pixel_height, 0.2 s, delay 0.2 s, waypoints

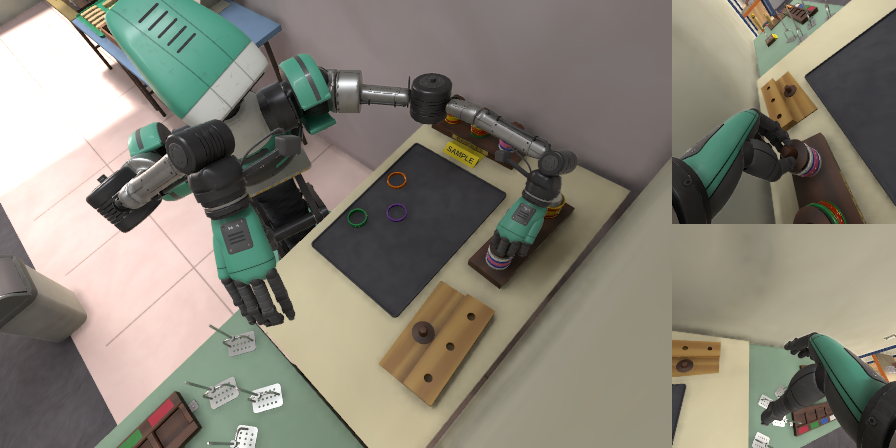R -190 515 220, 0 100 0, 25 0 -97, 96, tips 15 -12 123, 21 106 124, 4 106 125, -13 107 122, -28 104 102. L 227 861 415, -2 100 -2, 67 3 74, 14, tips 15 -30 124, 22 -59 126, 4 -58 125, -12 -52 121, -28 -54 109. Base. Camera 985, -17 85 50, 98 20 0

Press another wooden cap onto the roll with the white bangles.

R278277471501499500500 L500248092502500499487t501485496i499510496m500505498r500500500l500499500 B500500500
